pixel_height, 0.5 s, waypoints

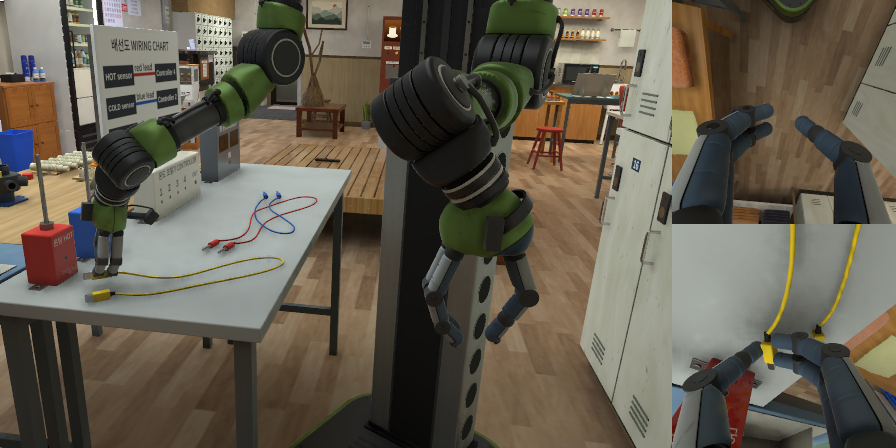R -412 406 917, -14 98 -11, 53 -2 -84, 8, tips 0 -30 143, 12 -4 138, -12 -5 137. L 155 275 511, 1 100 0, 100 -1 -6, 24, tips 0 21 145, 12 -20 146, -12 -20 146. Base. Camera 437, 1 31 95, 100 -3 0

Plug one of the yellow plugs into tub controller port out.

R130250071465496475492t500508499i500491493m500494496 L473326162500500500501t500500500i500500500m500500500 B500500501
